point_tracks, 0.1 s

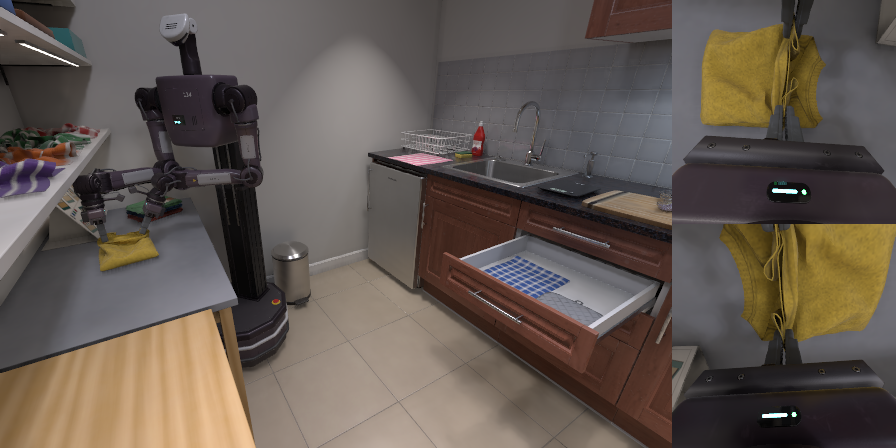R -878 55 1223, 5 94 34, 57 25 -78, 4. L -771 26 1287, -39 92 2, -57 -25 78, 4. Base. Camera 1356, -2 -92 -39
0: (93.9, 207.1, 1.182)
1: (103.5, 236.5, 1.232)
2: (103.5, 238.3, 1.213)
10: (153.2, 201.8, 1.285)
11: (141.5, 228.7, 1.297)
12: (142.1, 230.3, 1.278)
base: (0.000, 0.000, 0.000)

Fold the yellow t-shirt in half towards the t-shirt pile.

0: (95.0, 209.6, 1.199)
1: (104.6, 238.9, 1.245)
2: (104.7, 240.4, 1.227)
10: (153.5, 204.1, 1.301)
11: (142.2, 231.2, 1.308)
12: (142.7, 232.5, 1.291)
